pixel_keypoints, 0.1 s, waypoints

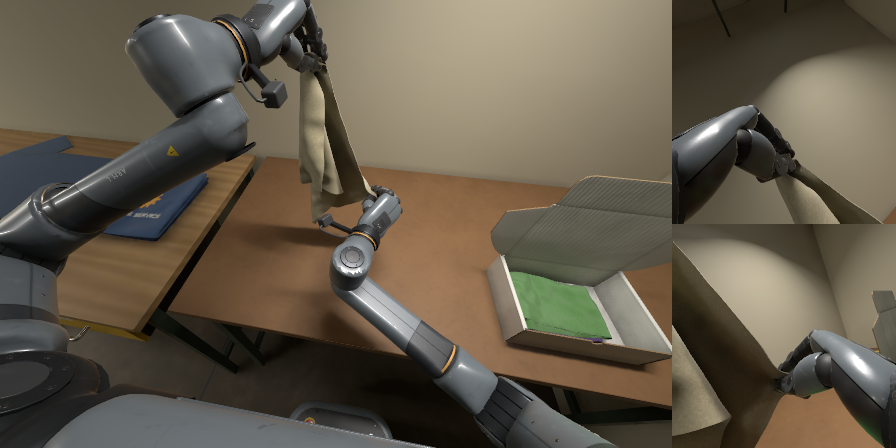R 93 -77 599, -6 -48 88, 84 -49 -21, 0, tips 16 40 125, 24 51 125, 6 50 126, -13 48 121. L -30 -272 391, 42 -12 90, -31 91 26, 0, tips 16 -34 124, 24 -49 124, 6 -52 127, -13 -48 121. Base. Head 9 49. Camera 626, 0 -66 -75

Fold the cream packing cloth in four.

R564477473547455485553447483t503521492i499490496m500493496r500500500 L418206567467278549469259549t503477492i499511496m500509495r500500500 E503500
